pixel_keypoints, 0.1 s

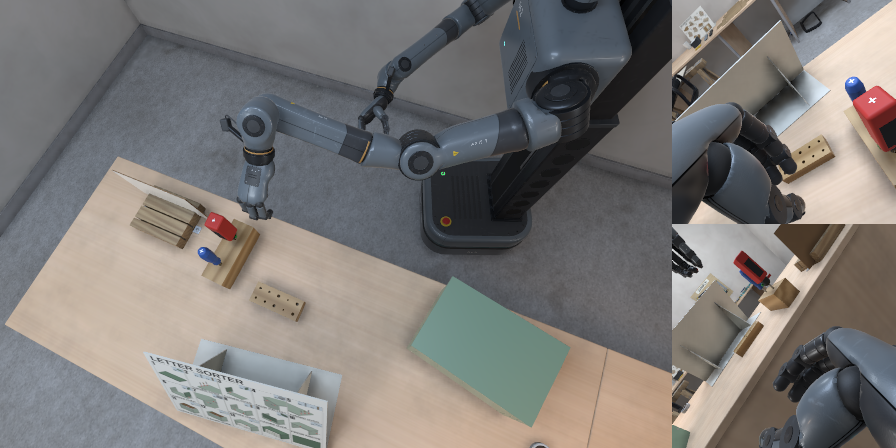R 128 -268 1166, 27 93 -23, -94 31 16, 36, tips 17 21 124, 26 73 125, 6 73 124, -15 73 121. L -181 -53 898, 11 32 94, 30 -91 27, 20, tips 17 -29 124, 25 -65 124, 6 -65 124, -14 -65 121. Base. Camera 1094, -9 -34 -94

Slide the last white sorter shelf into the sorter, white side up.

R529321501548365500531375501 L407433501426456500421474502t500500500m500500500r500500500 B555499489
